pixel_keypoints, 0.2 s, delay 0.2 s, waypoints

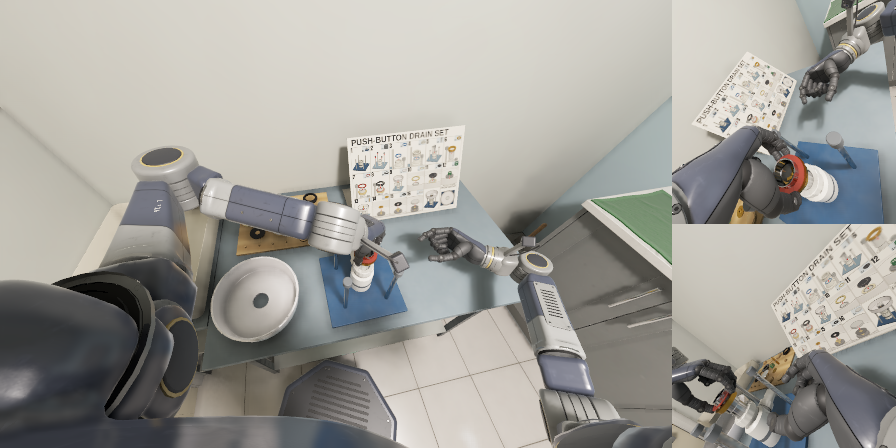R 247 64 602, -97 24 -1, -20 -77 61, 29, tips 15 16 124, 15 77 125, 6 44 75, -10 40 66, -22 39 59. L 75 67 546, 0 62 79, -58 64 -50, 50, tips 14 -13 125, 24 -78 125, 6 -78 125, -10 -42 59, -21 -41 54. Base. Head 13 52. Camera 663, 0 -62 -79

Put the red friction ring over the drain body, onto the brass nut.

R633518501596547496585521504t500500500i500500500m500500500r500500499l500500500 L535496506523553512535529499t501494499i499502499m500502500r500501501l500500500 B500500500
